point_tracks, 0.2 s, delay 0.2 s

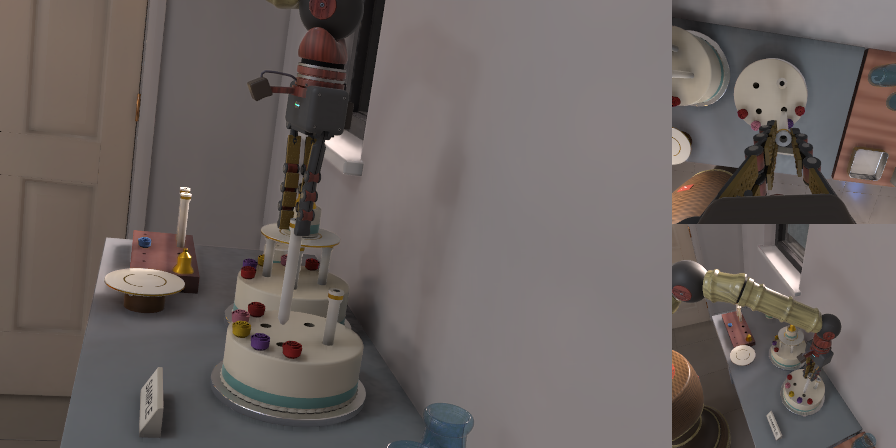R -49 -8 1067, -16 96 22, 39 27 -88, 19. Base. Camera 509, 15 -96 -22
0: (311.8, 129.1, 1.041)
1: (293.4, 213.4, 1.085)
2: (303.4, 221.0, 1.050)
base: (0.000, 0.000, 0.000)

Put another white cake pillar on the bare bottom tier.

0: (310.0, 139.0, 1.043)
1: (293.0, 223.7, 1.084)
2: (301.0, 229.9, 1.056)
